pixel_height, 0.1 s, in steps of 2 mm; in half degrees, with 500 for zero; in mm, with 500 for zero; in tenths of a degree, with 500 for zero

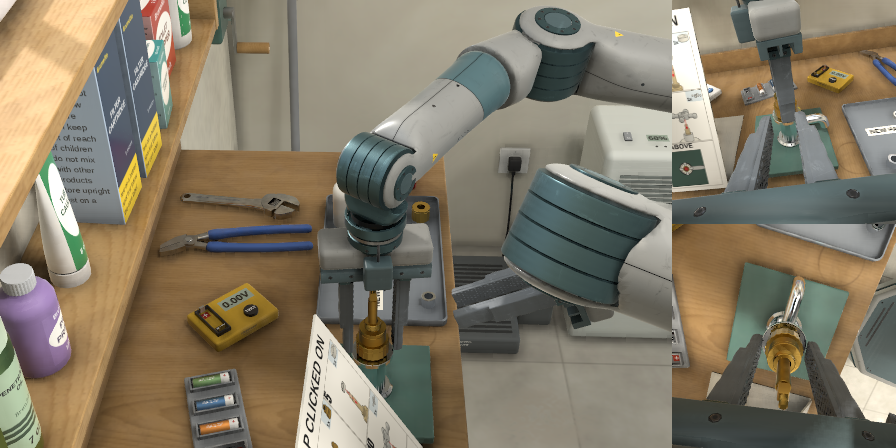R 38 825 800, 0 100 0, 100 0 8, 50. L 149 765 794, -91 42 4, 4 0 100, 26. Base. Camera 1775, -1 62 78, 100 1 0

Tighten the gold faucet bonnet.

R371337475500424500500 L464305505 B500500500
